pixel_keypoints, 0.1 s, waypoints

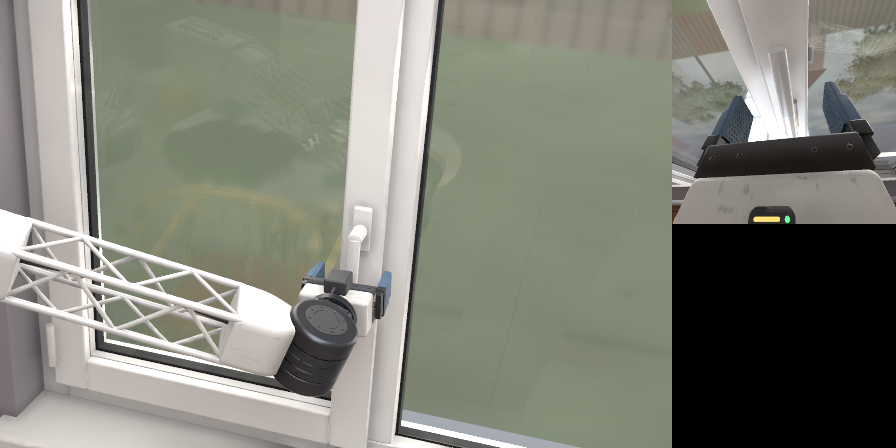R 23 83 1435, 28 -40 88, -96 -13 24, 88. Camera 2041, 6 -90 -43

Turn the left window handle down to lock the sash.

R473685449540628451459611454
